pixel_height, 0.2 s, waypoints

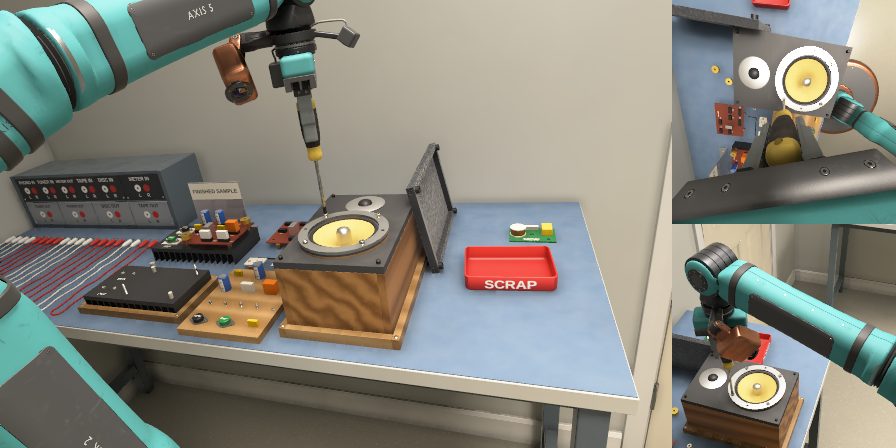R -68 167 739, 0 100 0, 4 0 -100, 32. Camera 476, -6 42 91, 99 15 0

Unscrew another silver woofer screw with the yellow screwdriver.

R307119328500491500490
